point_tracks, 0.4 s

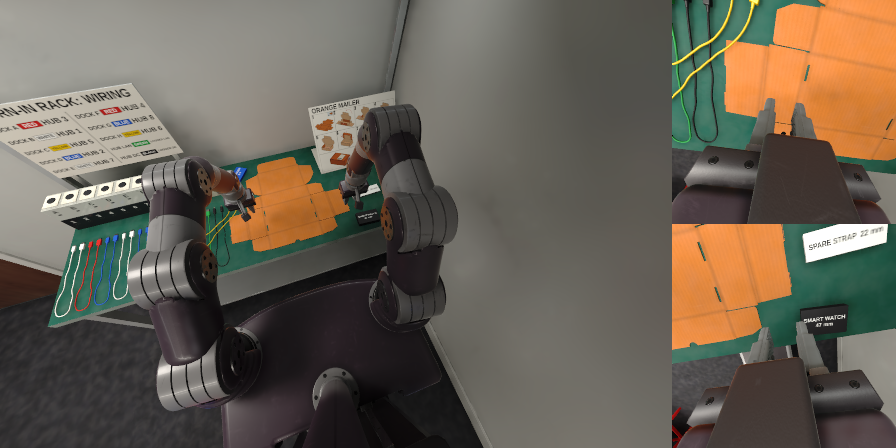R 57 -98 881, -5 34 94, 95 -28 15, 32. L -347 -55 885, -7 31 95, 95 -27 16, 24. Base. Camera 1657, 0 -50 -86
0: (353.4, 182.7, 0.768)
1: (343.2, 199.8, 0.877)
2: (355.6, 196.4, 0.885)
10: (236.7, 196.0, 0.772)
11: (252.8, 207.5, 0.889)
12: (241.6, 210.4, 0.882)
base: (0.000, 0.000, 0.000)

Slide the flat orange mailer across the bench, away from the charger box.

0: (336.2, 171.1, 0.845)
1: (331.2, 183.7, 0.961)
2: (335.7, 182.6, 0.964)
10: (226.8, 195.2, 0.816)
11: (239.1, 202.8, 0.935)
12: (234.2, 204.0, 0.932)
